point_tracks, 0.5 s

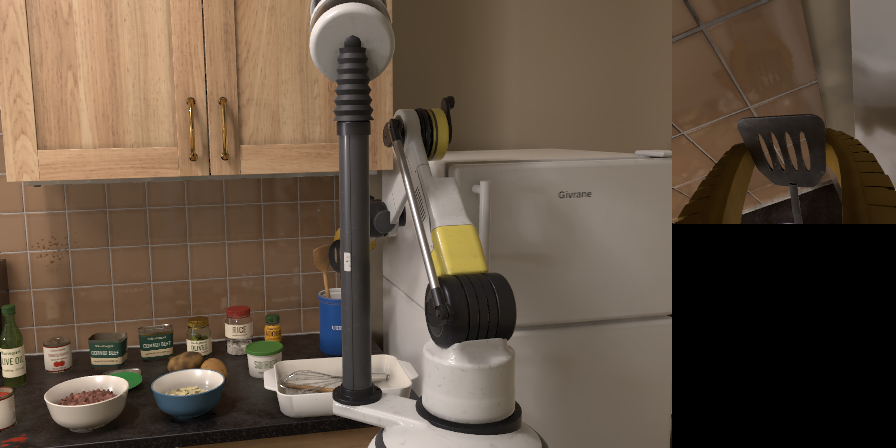R 45 60 1949, -14 33 93, 99 11 11, 67. Camera 625, -2 -99 -15
0: (357.8, 230.7, 1.837)
1: (335.7, 242.2, 1.944)
2: (365.3, 245.5, 1.953)

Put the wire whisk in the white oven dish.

0: (358.1, 230.7, 1.833)
1: (337.0, 242.0, 1.940)
2: (363.4, 244.7, 1.950)
